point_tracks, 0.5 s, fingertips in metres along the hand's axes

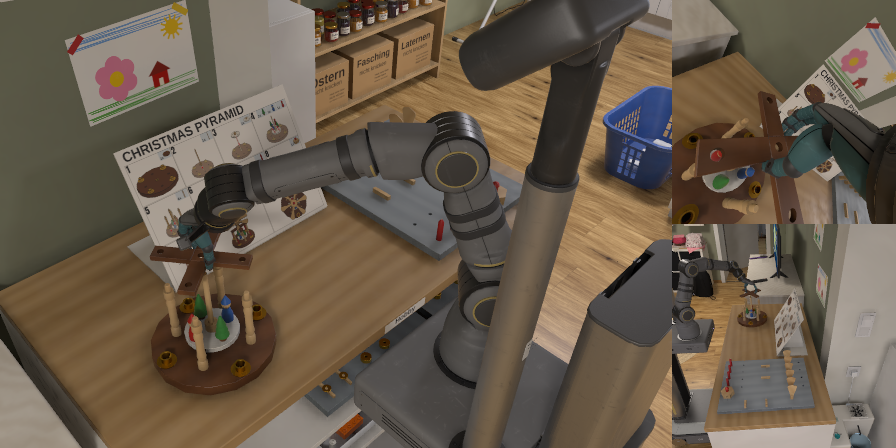R -226 51 1116, -1 78 63, -62 -50 61, 44, tips 13 11 104, 19 68 105, 6 67 105. Base. Camera 971, 1 -78 -63
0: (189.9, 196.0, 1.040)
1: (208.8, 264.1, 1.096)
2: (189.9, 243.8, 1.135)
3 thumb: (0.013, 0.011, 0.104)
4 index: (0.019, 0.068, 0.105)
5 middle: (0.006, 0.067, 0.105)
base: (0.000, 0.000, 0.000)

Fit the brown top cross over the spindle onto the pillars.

0: (191.6, 202.4, 1.049)
1: (208.0, 267.1, 1.110)
2: (193.6, 251.5, 1.140)
3 thumb: (0.014, 0.033, 0.100)
4 index: (0.020, 0.058, 0.104)
5 middle: (0.005, 0.055, 0.102)
